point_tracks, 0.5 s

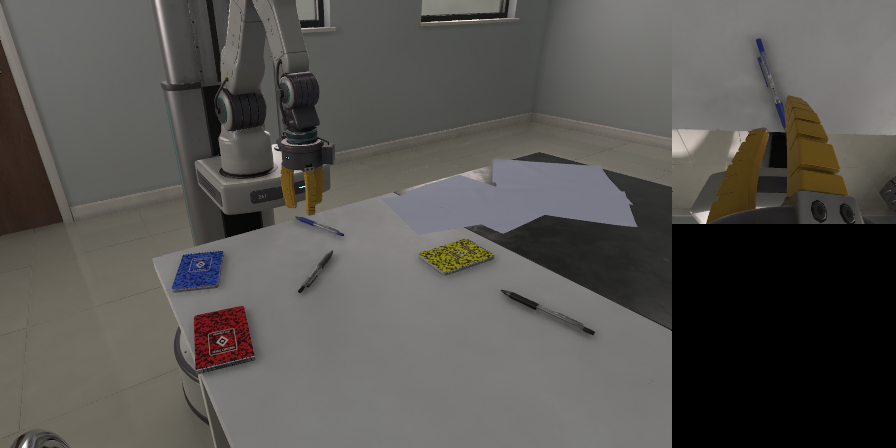R -65 -40 934, 3 90 44, -65 35 -67, 43. Camera 1173, -3 -90 -44
0: (302.0, 151.8, 0.881)
1: (315.1, 200.3, 0.956)
2: (295.0, 209.6, 0.913)

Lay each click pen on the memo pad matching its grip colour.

0: (303.1, 167.2, 0.895)
1: (315.0, 214.3, 0.968)
2: (297.2, 223.0, 0.930)
